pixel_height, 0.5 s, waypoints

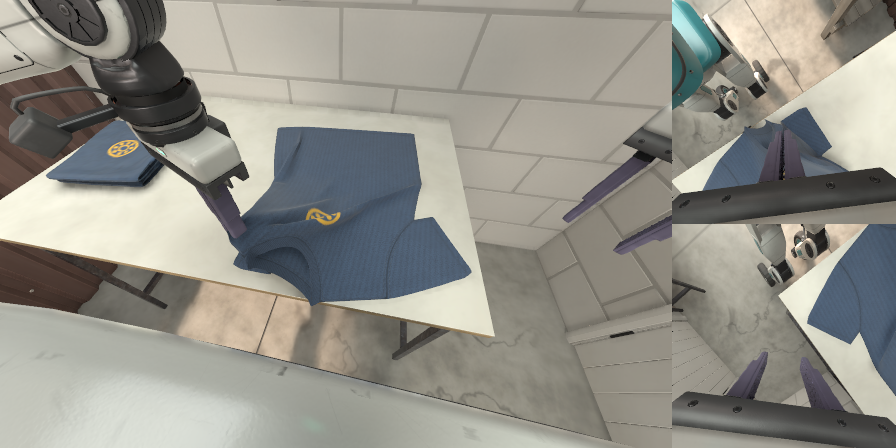R 402 276 201, 0 100 0, -55 0 83, 60. L -162 287 213, 0 100 -1, -80 0 59, 3. Base. Head 12 53. Camera 473, 0 80 61, 100 0 0

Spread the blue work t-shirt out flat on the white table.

R598227197 L233226186500500500498 B509501664
